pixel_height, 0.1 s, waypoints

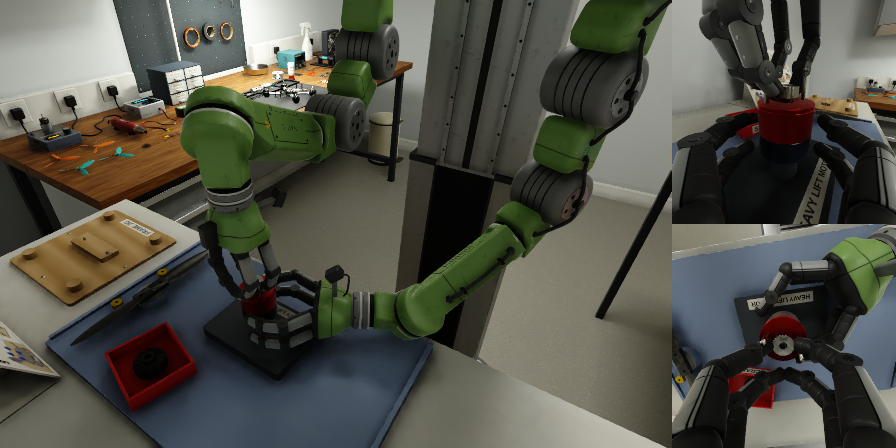R -138 416 449, 0 100 0, 77 0 -64, 18, tips 18 -17 146, 18 17 146, -18 6 142, -18 -5 142. L -124 474 462, -100 0 5, 5 0 100, 72, tips 19 44 146, 18 -44 146, -18 -43 147, -18 44 146. Base. Camera 549, 0 56 83, 100 0 0

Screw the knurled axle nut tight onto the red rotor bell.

R244281134500560500486t500515494i500477490m500490495r500510495 L260305075499500500501t500501500i500499500m500500500r500500500 B500501500
